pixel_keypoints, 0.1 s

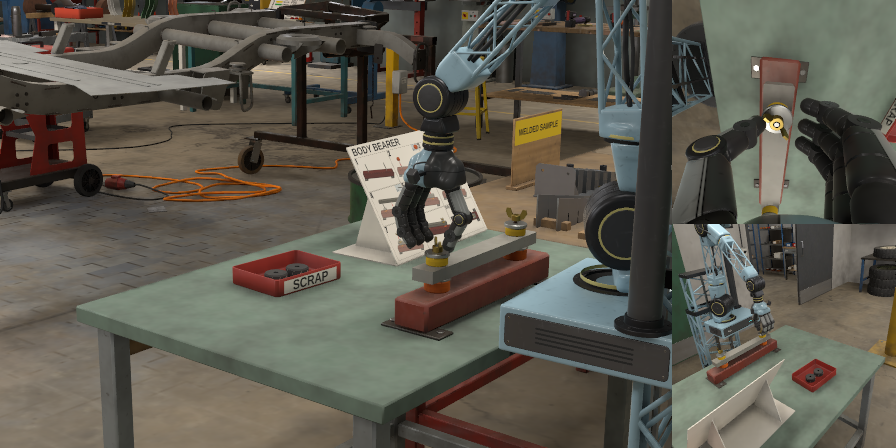R 189 25 2150, -3 96 27, -80 -19 57, 43, tips 0 -37 176, 30 30 178, 0 29 178, -30 28 178. Base. Camera 727, 0 -97 -25

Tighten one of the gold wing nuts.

R601428500611522501584514498t500501500i500495500m500495500r500494500
